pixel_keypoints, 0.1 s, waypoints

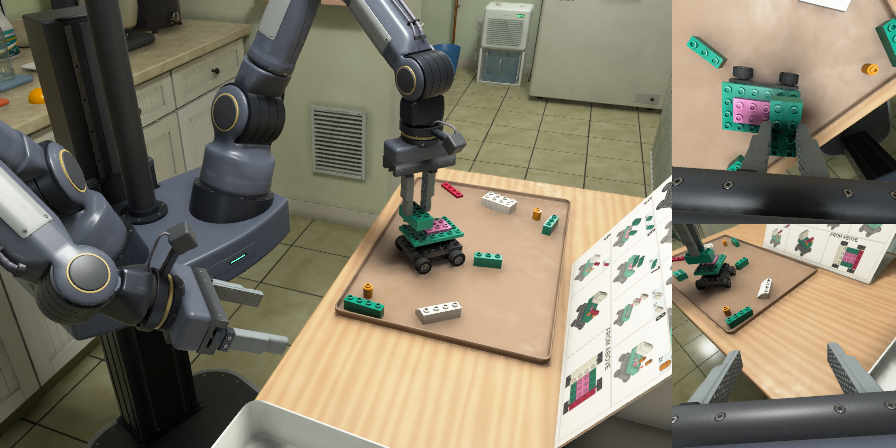R -90 119 742, 80 25 55, 40 46 -79, 87. L 137 -32 1019, 2 86 50, -92 20 -32, 24. Base. Camera 609, -1 -86 -51

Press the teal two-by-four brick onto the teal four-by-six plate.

R336616499415605499441681499 L582379505573477510583474501 B500500500
